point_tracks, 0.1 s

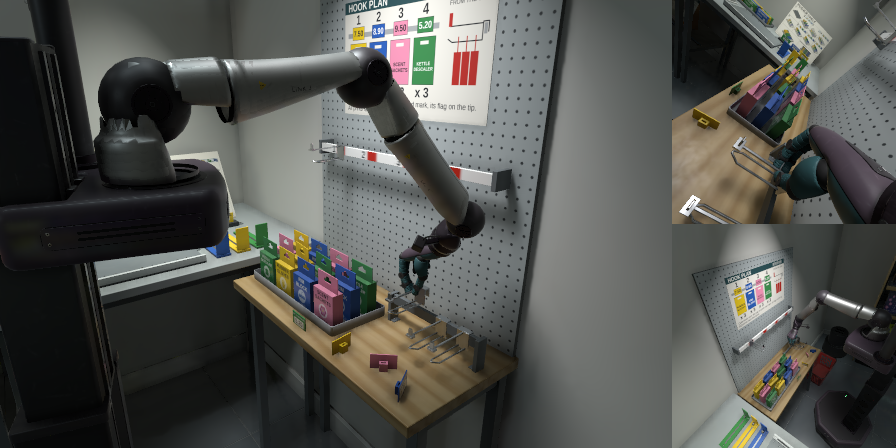R 181 154 1039, -1 93 36, -59 -29 75, 0, tips 15 38 124, 24 53 125, 7 54 125, -10 42 57, -21 41 51. Base. Camera 606, 0 -95 -31
0: (415.1, 241.4, 0.996)
1: (414.6, 289.7, 1.031)
2: (408.5, 286.2, 1.046)
3: (0.015, 0.038, 0.124)
4: (0.024, 0.053, 0.125)
5: (0.007, 0.054, 0.125)
6: (-0.010, 0.042, 0.057)
7: (-0.021, 0.041, 0.051)
base: (0.000, 0.000, 0.000)

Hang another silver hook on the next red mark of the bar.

0: (408.6, 221.5, 1.003)
1: (408.2, 270.1, 1.039)
2: (402.2, 267.0, 1.054)
3: (0.015, 0.046, 0.121)
4: (0.022, 0.050, 0.124)
5: (0.006, 0.050, 0.123)
6: (-0.010, 0.044, 0.056)
